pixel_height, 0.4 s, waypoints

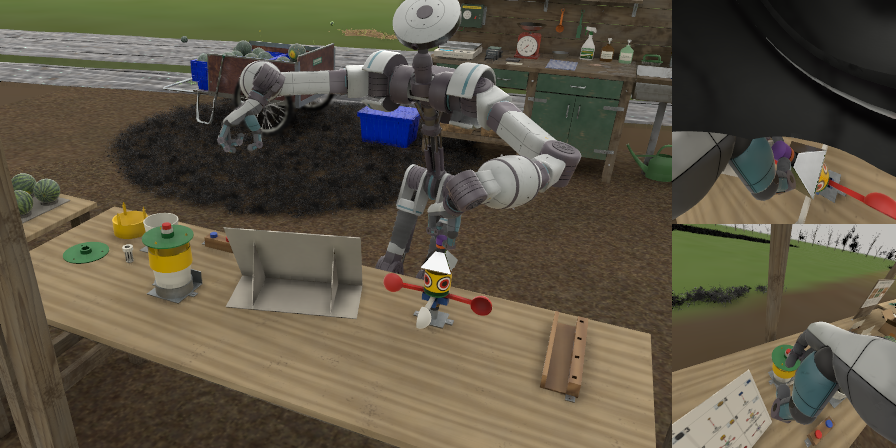R -286 632 1752, 12 93 -35, -95 0 -32, 20, tips 24 30 133, 25 87 135, 8 54 93. L 315 818 1508, -2 100 1, 39 2 -92, 13, tips 24 -35 133, 26 -80 135, 9 -56 79. Base. Camera 1085, 1 45 89, 100 -1 0

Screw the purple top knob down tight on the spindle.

R242151453500500500501t500500500i500500500m500500499 L439242268500513498487t500495498i501507497m500500500 B500500500
